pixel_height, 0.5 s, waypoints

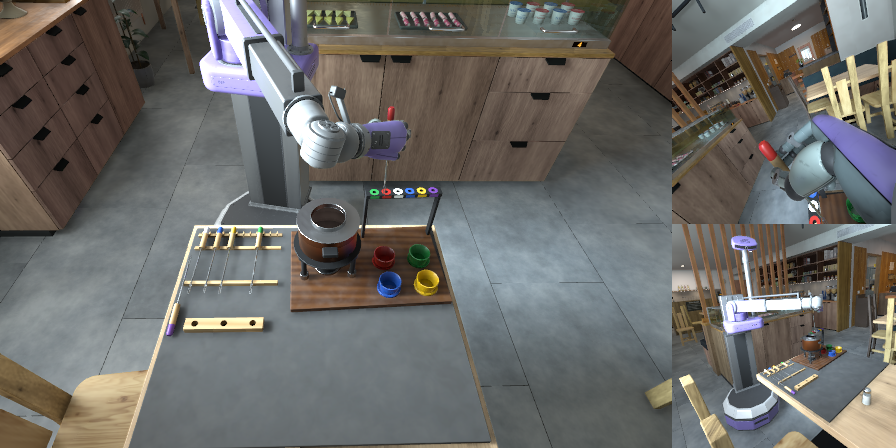R 129 443 718, 16 43 89, 99 -6 -15, 9, tips 16 36 122, 24 60 122, 6 60 123, -8 29 71, -16 29 62. Base. Camera 841, 2 72 69, 100 -3 0

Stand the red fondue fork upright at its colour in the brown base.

R395126392510495504491t502516493i499492498m499490496r500500498l501500501 B500500500
